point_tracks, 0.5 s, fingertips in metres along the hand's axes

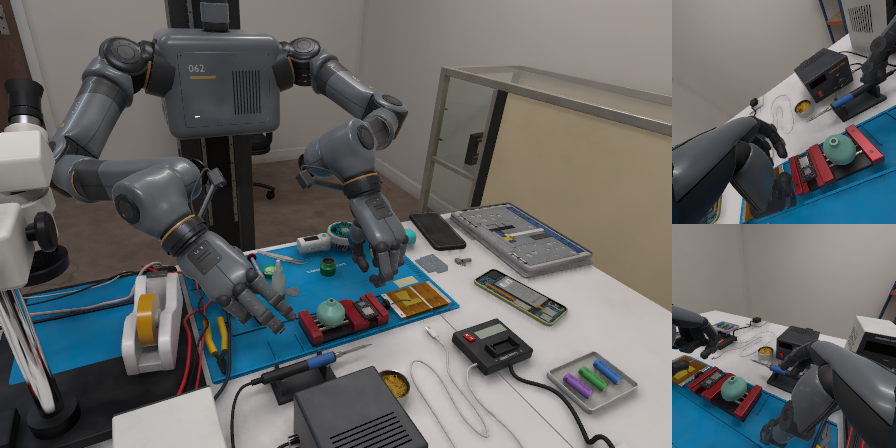R -100 114 619, 46 64 61, 53 35 -77, 78, tips 16 -1 123, 28 94 125, 6 94 125, -13 40 67. L 58 88 705, -5 88 48, -58 -42 70, 9, tips 17 -28 108, 25 -64 109, 6 -44 75, -13 -40 66. Camera 492, 6 -87 -48
0: (214.7, 251.8, 0.545)
1: (253.9, 285.2, 0.656)
2: (281.4, 318.4, 0.581)
3 thumb: (0.016, -0.001, 0.123)
4 index: (0.028, 0.094, 0.125)
5 middle: (0.006, 0.094, 0.125)
6 ring: (-0.013, 0.040, 0.067)
10: (377.2, 211.6, 0.647)
11: (364.5, 271.2, 0.715)
12: (375.5, 280.0, 0.694)
13 thumb: (0.017, -0.028, 0.108)
14 index: (0.025, -0.064, 0.109)
15 middle: (0.006, -0.044, 0.075)
16 ring: (-0.013, -0.040, 0.066)

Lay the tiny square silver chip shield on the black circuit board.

0: (215.0, 251.6, 0.545)
1: (254.1, 285.1, 0.656)
2: (281.6, 318.3, 0.581)
3 thumb: (0.017, 0.000, 0.123)
6 ring: (-0.013, 0.040, 0.066)
10: (390.1, 175.7, 0.653)
11: (376.3, 238.1, 0.721)
12: (387.6, 245.9, 0.701)
15 middle: (0.006, -0.044, 0.074)
